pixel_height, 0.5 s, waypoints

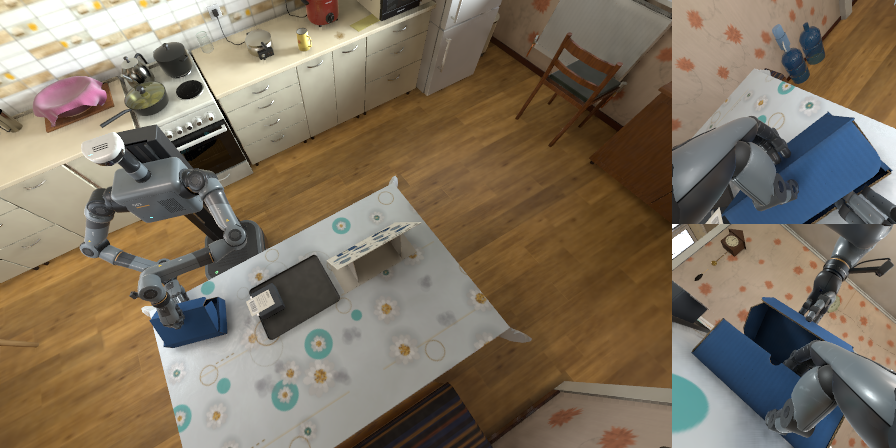R -806 1356 263, 39 67 -63, 35 -74 -57, 48, tips 17 15 124, 27 80 125, 6 79 125, -13 40 66. L -749 1208 197, -6 97 22, -23 -23 94, 32, tips 17 -24 123, 26 -71 124, 6 -72 123, -13 -40 61. Base. Camera 1403, -6 89 44, 100 7 0

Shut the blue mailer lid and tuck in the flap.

R187304042501499500496t500501500i499491499m500500500r500500500 L179314180475499493495t501499500i500495501m500495501r500500502 B500500500
